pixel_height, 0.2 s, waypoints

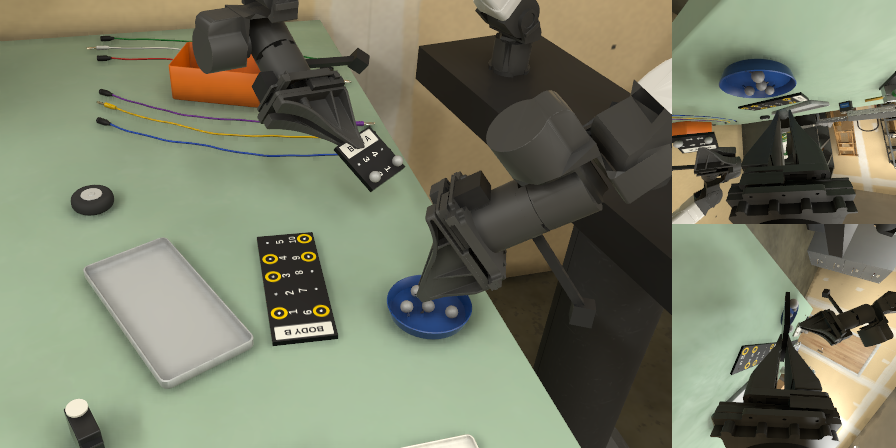R 38 465 785, 46 50 -73, 41 -85 -33, 5. L 112 505 559, -78 62 14, -20 -3 -98, 12. Camera 563, 2 60 80, 100 -3 0

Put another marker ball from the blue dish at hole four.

R354142097500500500495 L431290055500500498497
